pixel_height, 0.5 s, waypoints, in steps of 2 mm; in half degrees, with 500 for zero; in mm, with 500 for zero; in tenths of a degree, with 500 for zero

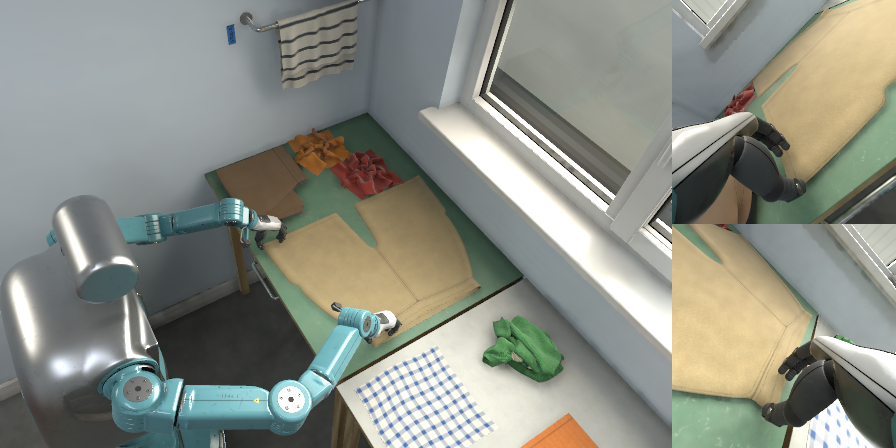R 168 1389 715, 0 100 0, 86 0 52, 48, tips 15 16 124, 21 78 125, 4 78 125. L -161 1390 1032, 0 100 0, -85 0 -52, 47, tips 15 -16 124, 21 -78 125, 4 -78 125. Base. Camera 2218, 3 78 62, 100 -3 0

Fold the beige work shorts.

R378336405500500500501t500500500i500500500m500500500 L270245405500500500501t500500500i500500500m500500500
